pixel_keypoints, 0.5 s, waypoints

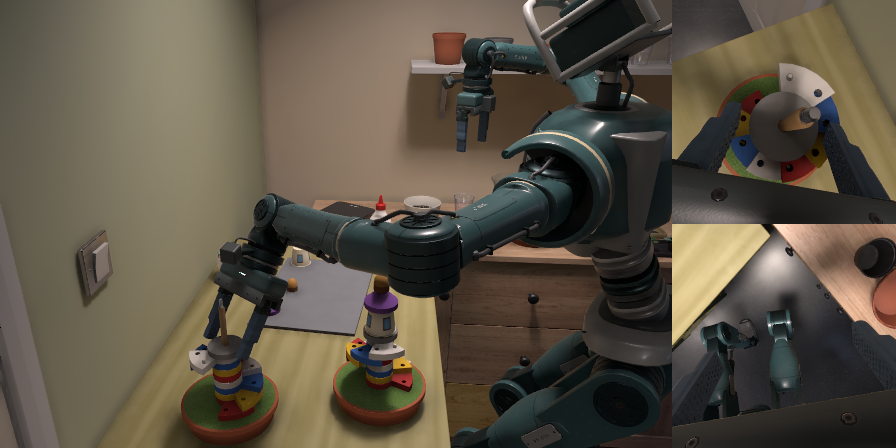R 331 -200 1409, 1 93 38, 59 -31 74, 110. L -168 182 901, -37 93 -6, -74 -25 63, 71. Base. Camera 649, -1 -93 -38

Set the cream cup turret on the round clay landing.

R638301500 L423534503377625505412656503 B500500500
